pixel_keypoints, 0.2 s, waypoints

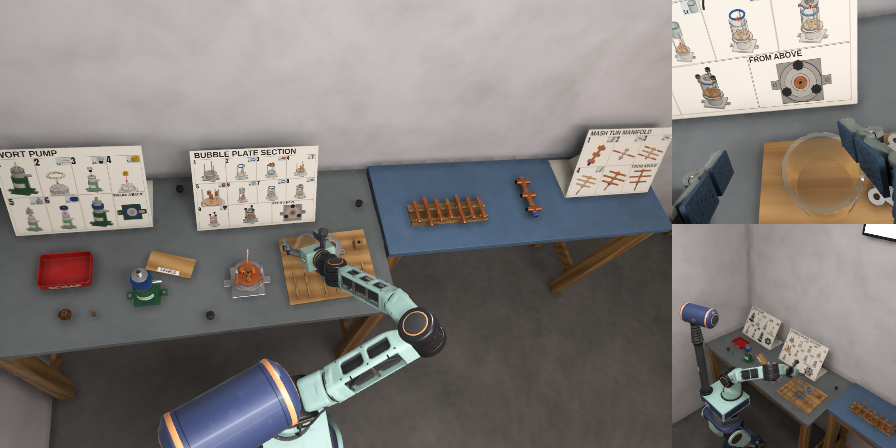R -118 52 1656, -42 -31 85, 90 -26 35, 101. Base. Camera 1598, 18 -47 -86

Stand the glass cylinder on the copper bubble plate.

R479541500448529500481514500 B500500500
